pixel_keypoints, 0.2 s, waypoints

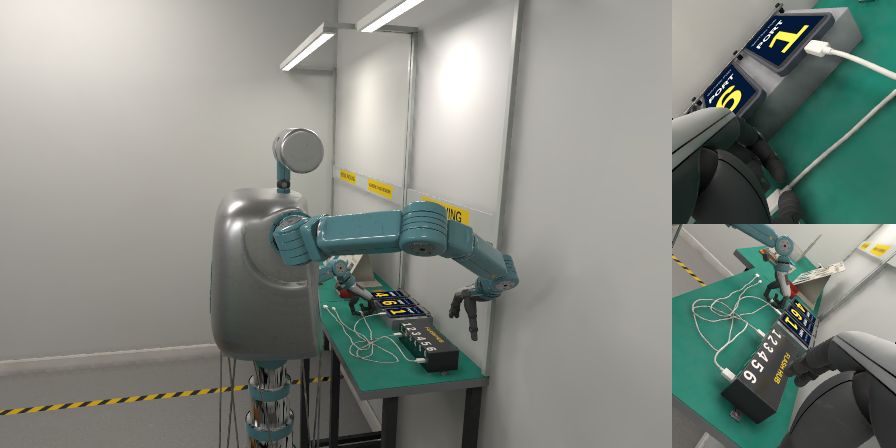R 338 267 1263, -5 95 30, -22 -31 93, 96, tips 15 -12 123, 21 106 124, 4 106 125. L 103 363 1868, -2 98 19, -99 0 -13, 4, tips 18 -33 106, 19 -61 107, 6 -43 74. Base. Camera 706, 2 -98 -19

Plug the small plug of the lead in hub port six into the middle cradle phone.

R632587500 L526593500523636500526636500t500497501i500503501m500500500 B500500500
